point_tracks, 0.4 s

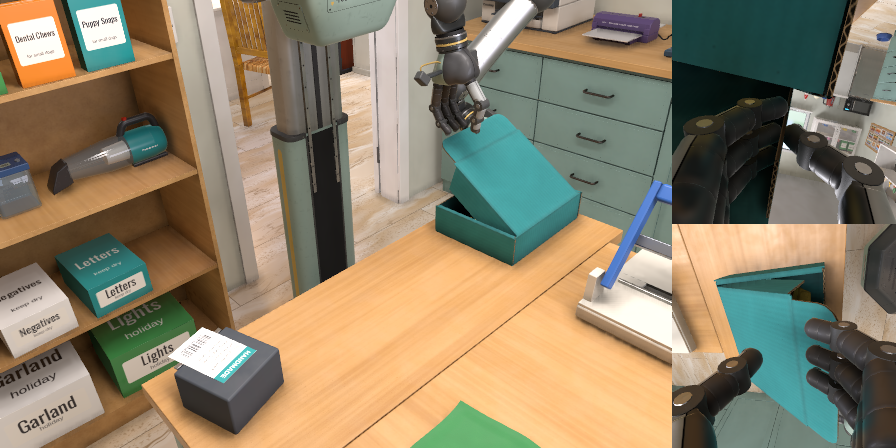R 254 -199 1167, 24 89 39, -58 -19 79, 34, tips 0 -27 145, 23 25 147, 0 25 146, -23 25 147. L 417 -148 1334, 58 62 -53, 78 -24 58, 0, tips 0 8 143, 23 -7 145, 0 -9 146, -23 -10 146. Base. Camera 706, -7 -85 -52
0: (453.9, 62.5, 1.120)
1: (473.9, 123.6, 1.145)
2: (453.2, 122.1, 1.188)
3: (0.000, -0.027, 0.145)
4: (0.023, 0.025, 0.147)
5: (0.000, 0.025, 0.146)
6: (-0.023, 0.025, 0.147)
10: (481.4, 129.7, 1.397)
11: (521.9, 157.1, 1.340)
12: (516.6, 158.7, 1.328)
13: (0.000, 0.008, 0.143)
14: (0.023, -0.007, 0.145)
15: (0.000, -0.009, 0.146)
16: (-0.023, -0.010, 0.146)
base: (0.000, 0.000, 0.000)

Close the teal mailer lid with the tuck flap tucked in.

0: (479.0, 57.1, 1.148)
1: (496.9, 117.5, 1.171)
2: (474.7, 116.8, 1.212)
6: (-0.023, 0.024, 0.147)
10: (481.5, 129.9, 1.397)
11: (522.0, 157.4, 1.340)
12: (516.7, 158.9, 1.328)
13: (0.000, 0.003, 0.141)
14: (0.023, -0.006, 0.145)
15: (0.000, -0.005, 0.144)
16: (-0.023, -0.007, 0.145)
